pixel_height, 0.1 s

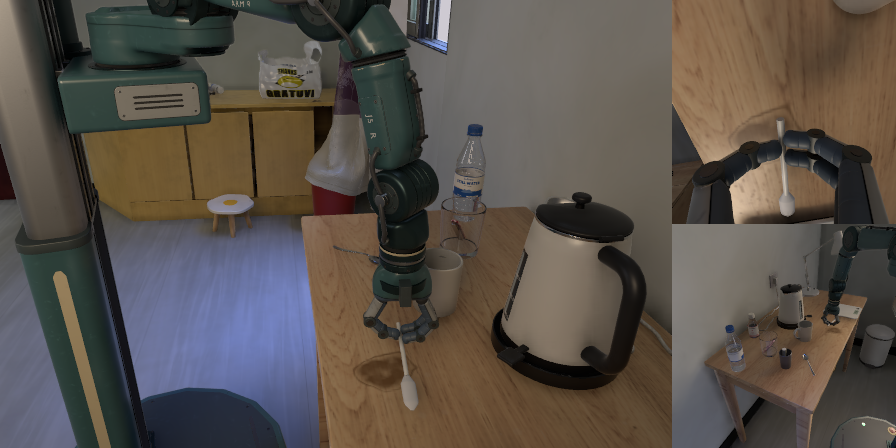R 94 454 576, 5 100 2, 100 -5 0, 1, tips 0 -9 108, 10 6 109, -10 6 109. Camera 496, 0 43 90, 100 0 0

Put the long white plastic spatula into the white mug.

R404328052503505493499t500505498i500497498m500496498
